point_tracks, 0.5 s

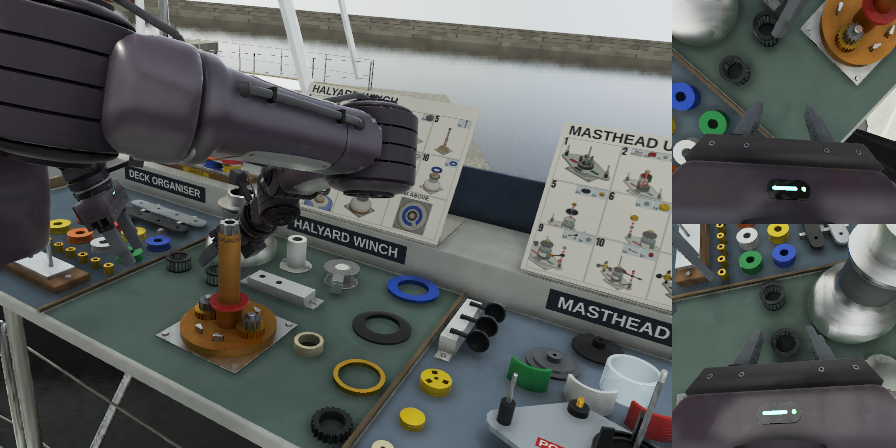R -224 57 1011, -62 46 64, 60 -25 76, 61. L -364 47 943, 34 85 40, 14 38 -92, 61. Base. Camera 501, 8 -93 -37
0: (250.3, 224.2, 0.935)
1: (201.1, 259.1, 0.980)
2: (233.7, 246.9, 1.042)
10: (95.4, 190.5, 0.895)
11: (125.7, 259.2, 0.906)
12: (135.5, 240.2, 0.980)
base: (0.000, 0.000, 0.000)

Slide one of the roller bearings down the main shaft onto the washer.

0: (250.6, 229.9, 0.937)
1: (201.5, 264.4, 0.983)
2: (234.1, 251.8, 1.044)
10: (95.7, 190.6, 0.895)
11: (125.9, 259.3, 0.906)
12: (135.7, 240.2, 0.980)
